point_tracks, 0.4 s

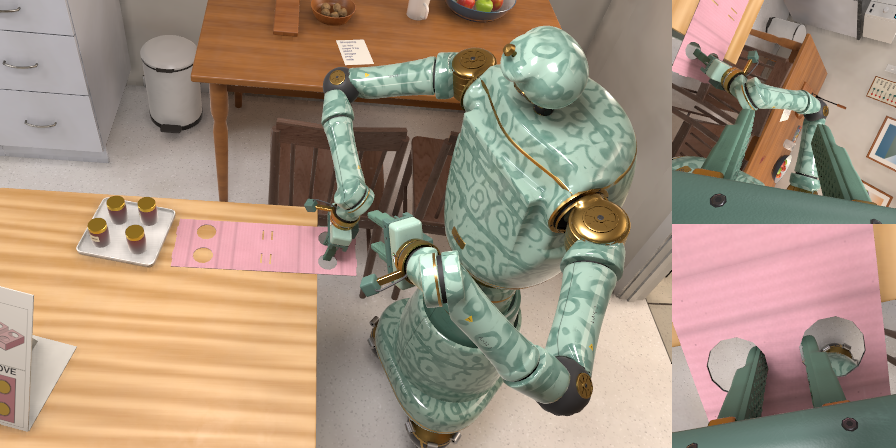R -21 66 1544, -30 62 73, -2 -77 64, 30. L 72 13 1058, -39 -32 86, -13 -91 -39, 50. Base. Camera 1225, 11 -64 -76
0: (341.3, 219.7, 1.456)
1: (326.9, 257.0, 1.527)
2: (326.7, 241.3, 1.560)
10: (411.0, 255.9, 0.954)
11: (374.6, 212.4, 1.044)
12: (378.5, 248.6, 1.071)
base: (0.000, 0.000, 0.000)

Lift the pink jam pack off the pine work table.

0: (341.6, 218.6, 1.453)
1: (327.0, 251.2, 1.533)
2: (326.9, 244.9, 1.546)
10: (410.8, 255.7, 0.953)
11: (374.4, 212.2, 1.043)
12: (378.4, 248.4, 1.071)
